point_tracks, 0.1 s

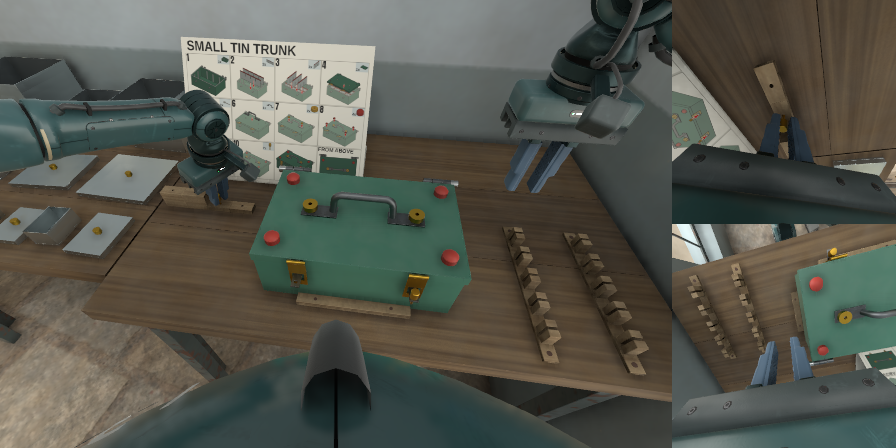R 250 -58 400, 0 67 74, -99 -10 9, 19. L -252 -60 647, -21 53 82, -61 59 -53, 12. Base. Head 0 48. Camera 1280, 0 -67 -74
0: (577.6, 89.0, 0.311)
1: (539.0, 180.7, 0.398)
2: (508.2, 178.1, 0.402)
10: (210.1, 155.3, 0.548)
11: (211.4, 199.3, 0.638)
12: (223.8, 191.2, 0.655)
base: (0.000, 0.000, 0.000)
head: (0.000, 0.840)

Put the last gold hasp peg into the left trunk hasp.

0: (577.7, 88.7, 0.311)
1: (539.0, 180.5, 0.398)
2: (508.2, 177.9, 0.402)
10: (210.2, 155.4, 0.548)
11: (213.8, 197.8, 0.641)
12: (221.6, 192.7, 0.652)
head: (0.001, 0.839)
